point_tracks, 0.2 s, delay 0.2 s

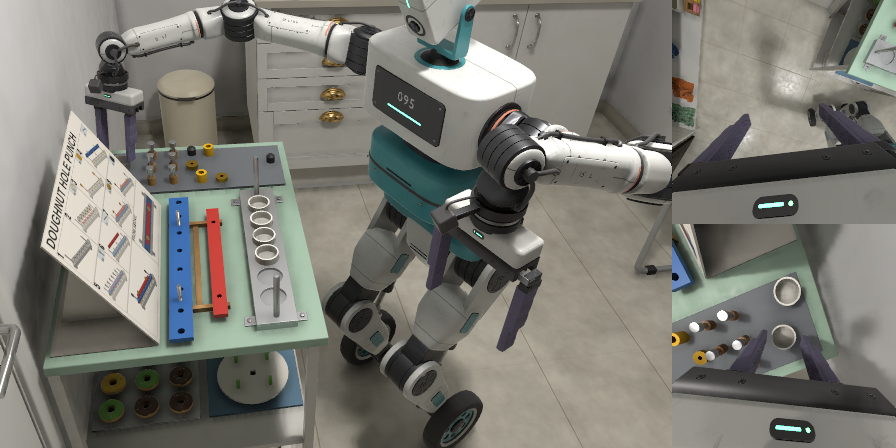R -535 -175 1607, -11 86 50, -94 -25 22, 62. L 188 120 927, -6 77 64, -61 -54 59, 128. Base. Camera 972, 6 -77 -64
0: (113.8, 104.9, 1.547)
1: (131.4, 155.2, 1.598)
2: (102.2, 147.7, 1.616)
10: (485.4, 244.8, 0.851)
11: (431.6, 277.6, 0.971)
12: (507.8, 341.7, 0.884)
base: (0.000, 0.000, 0.000)

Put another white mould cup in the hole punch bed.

0: (115.0, 112.7, 1.560)
1: (132.4, 162.3, 1.611)
2: (103.4, 154.8, 1.628)
10: (485.4, 244.8, 0.850)
11: (431.5, 277.6, 0.970)
12: (507.8, 341.7, 0.884)
